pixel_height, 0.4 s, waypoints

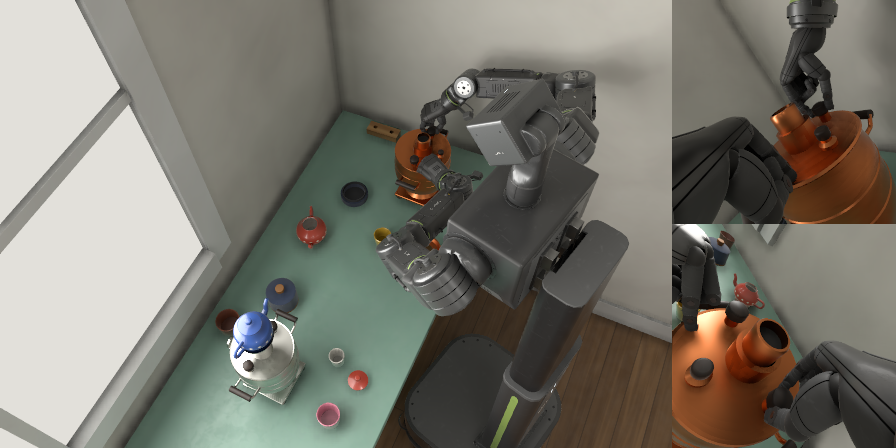R 148 1520 1278, 0 100 -1, -100 0 -1, 9, tips 13 25 104, 12 57 105, 6 37 56, -8 34 51, -17 33 46. L 136 1537 1156, -12 86 49, 53 47 -70, 0, tips 17 -37 67, 14 -41 105, 5 -37 62, -8 -34 56, -19 -33 50. Base. Camera 1748, -8 84 54, 100 9 0

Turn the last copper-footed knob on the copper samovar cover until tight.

R431132224500508500491t506541475i511456470m500501496r500501497l500501498 L429169204499500500500t500500500i503514494m500500500r500500500l500500501 B500500500
